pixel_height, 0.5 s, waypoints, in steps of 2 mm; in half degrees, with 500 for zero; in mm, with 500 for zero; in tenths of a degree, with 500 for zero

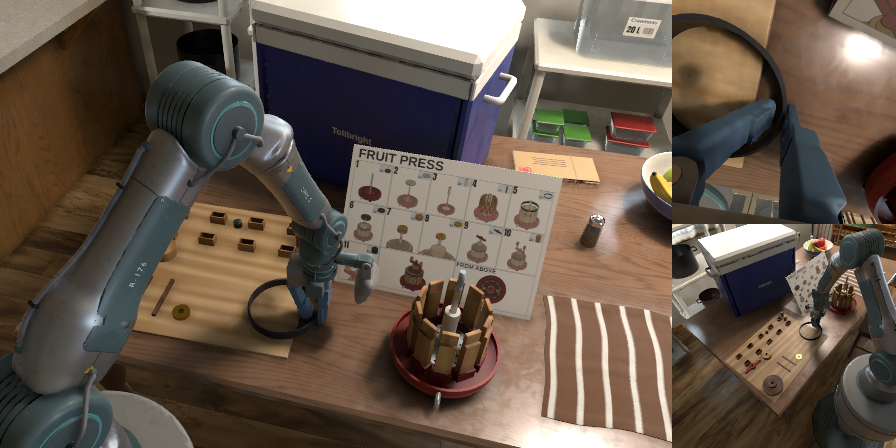R -13 926 746, 0 100 0, 98 0 -20, 13. Base. Camera 1706, 2 67 74, 100 -2 0

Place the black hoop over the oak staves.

R318313390500500500487 B500500500
